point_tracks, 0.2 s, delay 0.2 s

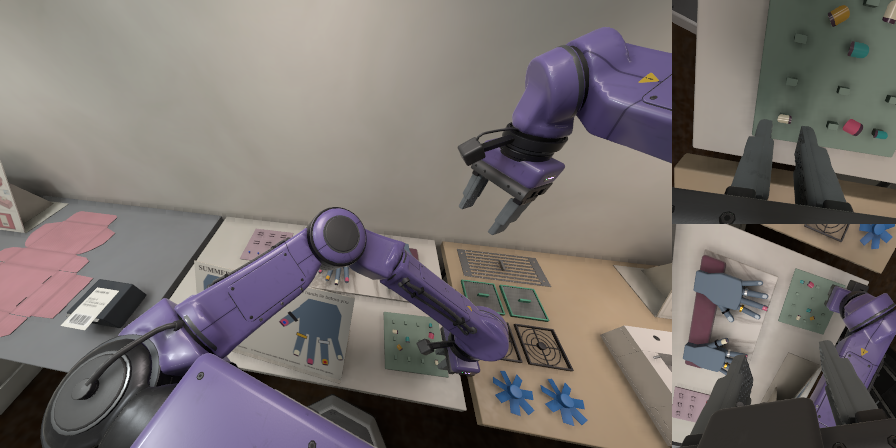R 266 -19 406, 0 69 72, 37 67 -64, 60. L 275 346 573, 0 68 73, 12 -72 68, 22. Base. Camera 705, 0 -69 -73
0: (521.4, 151.8, 0.320)
1: (465.2, 199.4, 0.432)
2: (500.2, 227.8, 0.381)
10: (461.8, 344.6, 0.486)
11: (440.9, 349.0, 0.587)
12: (444.2, 367.7, 0.559)
base: (0.000, 0.000, 0.000)

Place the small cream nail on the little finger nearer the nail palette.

0: (521.0, 151.5, 0.319)
1: (464.9, 199.2, 0.432)
2: (499.9, 227.6, 0.381)
10: (460.0, 345.4, 0.491)
11: (439.7, 349.7, 0.592)
12: (443.0, 368.2, 0.564)
